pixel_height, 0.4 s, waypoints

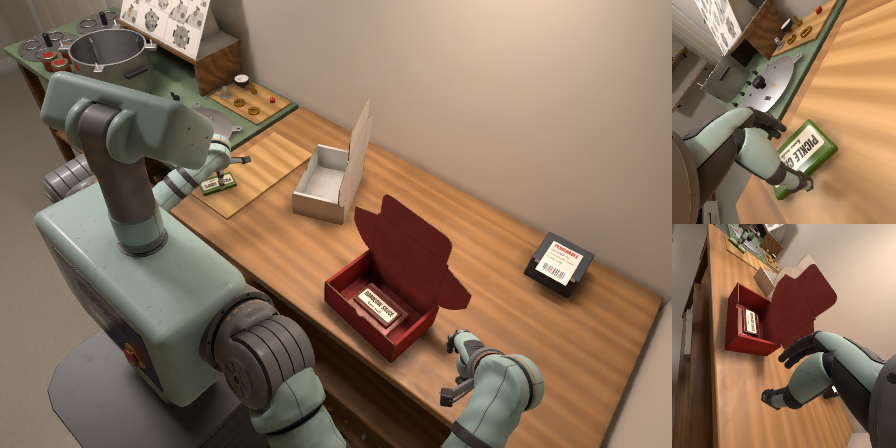R 245 813 397, 0 100 9, -5 -9 100, 43, tips 12 11 104, 18 67 106, 3 67 105. L -305 968 1031, -1 100 1, 46 1 -89, 69, tips 13 1 105, 18 -81 105, 4 -79 105. Base. Camera 1005, 3 75 67, 100 -4 0

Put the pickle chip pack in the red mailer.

R455363192500500500501t500500500m500500500 L217181022500500500487t500495500i500508500m500508500 B500500500
